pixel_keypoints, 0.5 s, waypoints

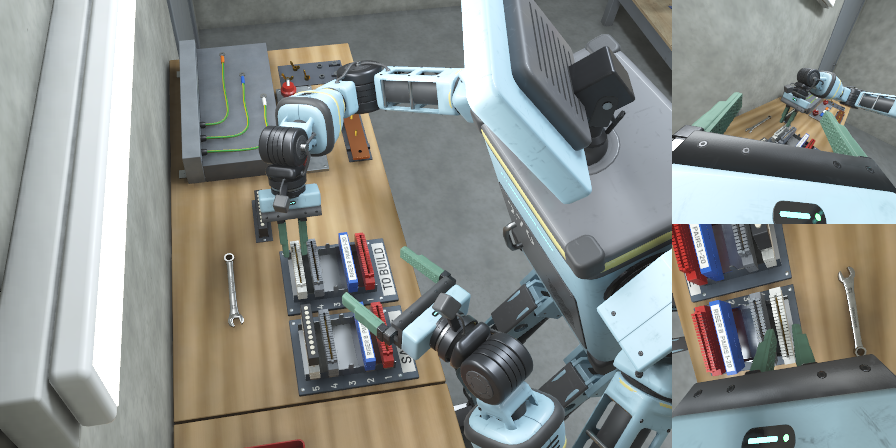R -79 48 1287, 7 90 43, -99 13 -11, 23. L 64 79 971, -69 -52 51, 72 -53 45, 110. Base. Camera 1122, 0 -63 -77

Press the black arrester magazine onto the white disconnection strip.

R415359582436438580407443579 L606653500 B500500500
